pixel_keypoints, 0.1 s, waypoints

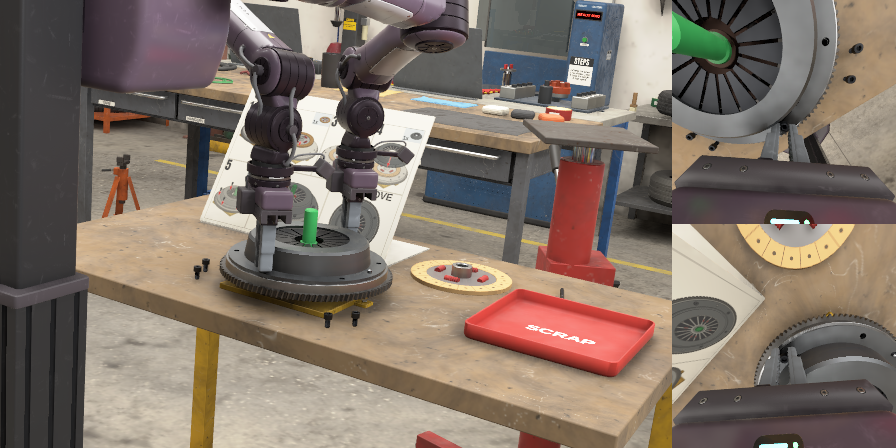R 22 18 1674, -9 97 24, 30 26 -92, 11. L -110 56 1475, -9 97 24, 31 26 -92, 12. Base. Camera 1296, 9 -97 -24

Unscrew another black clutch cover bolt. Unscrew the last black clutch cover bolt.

R518412500510511497515516503 L433439499430557503425551495 B500500500
